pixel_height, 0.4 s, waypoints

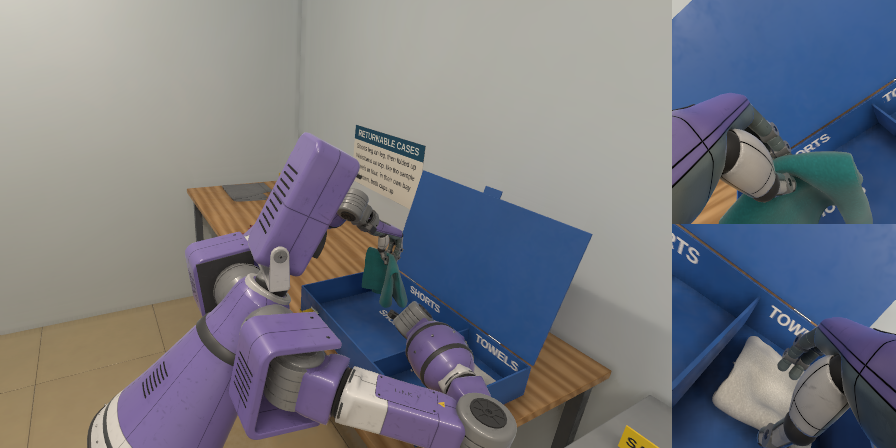R 319 708 874, 16 98 9, 86 -19 48, 61, tips 15 8 125, 24 85 125, 6 84 126, -10 40 66. L 189 536 1099, 13 99 8, -87 15 -47, 7, tips 12 -37 125, 21 -58 126, 4 -59 126, -13 -52 122. Base. Camera 789, 2 37 93, 100 -6 0

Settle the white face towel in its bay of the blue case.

R442367062500500500495t500504499i500495499m500496499r500500500 L389259253500500500493t504491498i499506498m500505498r500501499 B500500500
